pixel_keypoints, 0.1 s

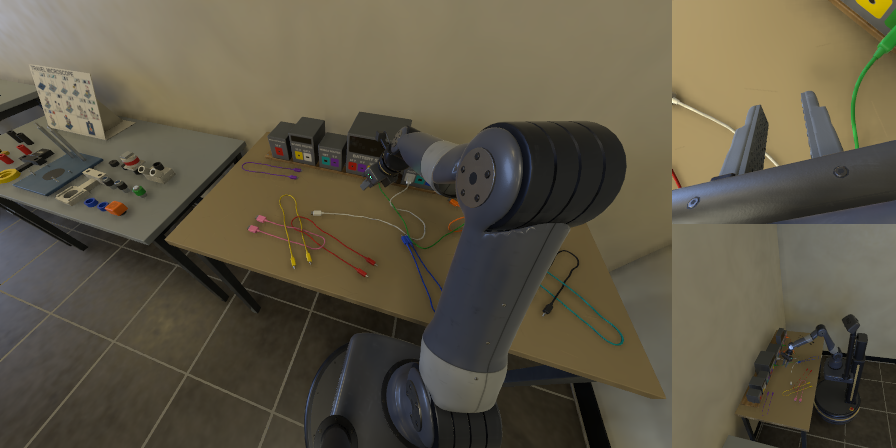R 106 -131 727, -30 23 93, 79 -49 38, 31. Base. Camera 593, 0 -61 -79

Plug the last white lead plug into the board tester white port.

R541412502516448488524436496
